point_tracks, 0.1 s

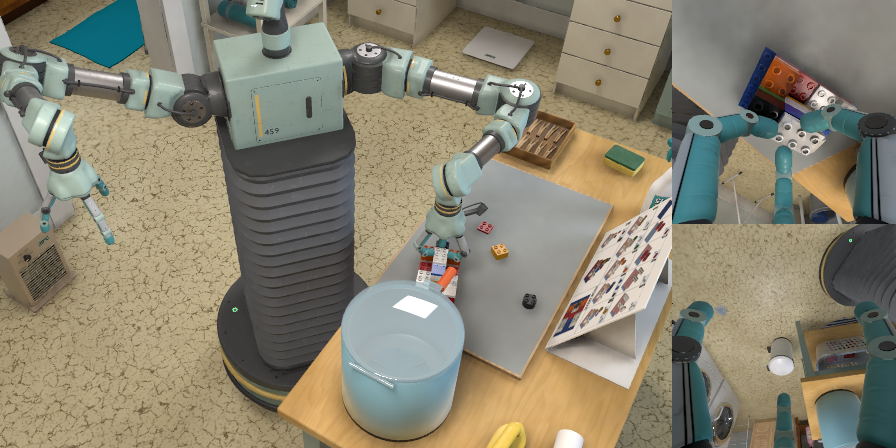R -511 -12 1515, 2 68 73, 96 -21 18, 142, tips 0 -82 147, 71 41 147, -71 41 147. L 251 66 1763, 1 68 73, 75 48 -46, 28, tips 0 26 132, 13 -8 131, -22 -13 132. Base. Camera 1426, -1 -69 -73
0: (68.8, 174.1, 1.427)
1: (44.3, 225.4, 1.501)
2: (125.2, 208.8, 1.529)
3: (0.000, -0.082, 0.147)
4: (0.071, 0.041, 0.147)
5: (-0.071, 0.041, 0.147)
10: (445.3, 216.1, 1.675)
11: (448.7, 255.9, 1.752)
12: (432.1, 245.8, 1.774)
13: (0.000, 0.026, 0.132)
14: (0.013, -0.008, 0.131)
15: (-0.022, -0.013, 0.132)
base: (0.000, 0.000, 0.000)

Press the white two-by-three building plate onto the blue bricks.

0: (68.9, 173.7, 1.428)
1: (44.3, 225.0, 1.501)
2: (125.3, 208.4, 1.530)
10: (445.6, 213.2, 1.658)
11: (450.6, 254.4, 1.733)
12: (430.8, 242.5, 1.759)
13: (0.000, 0.031, 0.132)
14: (0.019, -0.011, 0.131)
15: (-0.027, -0.016, 0.133)
